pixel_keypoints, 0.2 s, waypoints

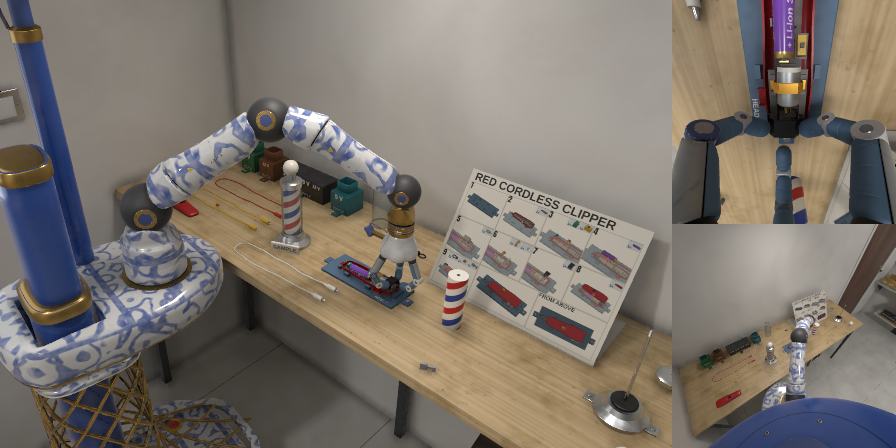R 143 146 1382, -2 86 51, 96 -14 26, 31, tips 0 -25 133, 22 14 133, -17 10 130. Base. Camera 872, 1 -86 -52

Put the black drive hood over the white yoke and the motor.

R562526502552591504566586501t500504498i497494497m500500500 B500500500
